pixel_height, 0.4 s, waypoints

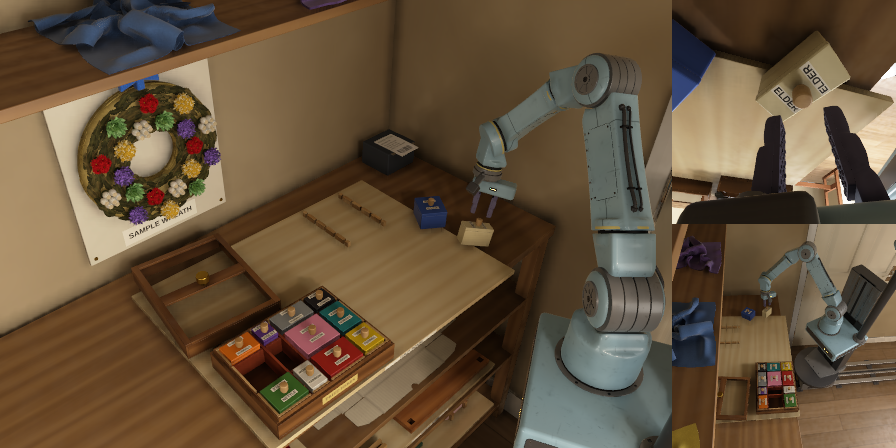R 353 910 1267, -16 97 -15, 93 10 -35, 28. Camera 1015, 0 60 80, 100 0 0

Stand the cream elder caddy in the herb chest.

R476209098500499500500
